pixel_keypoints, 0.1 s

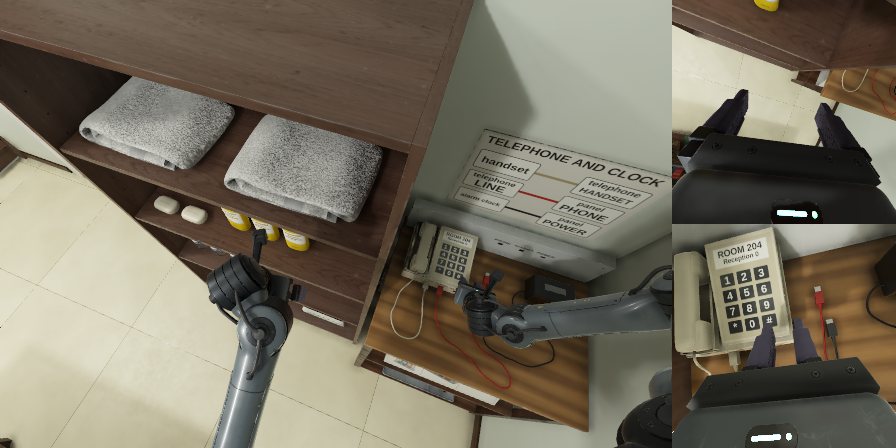R 389 178 930, 24 -18 95, 93 32 -18, 28. L -123 141 684, 13 25 96, 97 15 -18, 94. Base. Camera 1773, 0 -48 -88

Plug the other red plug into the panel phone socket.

R653608514637579512653587512 L422590500 B500500500
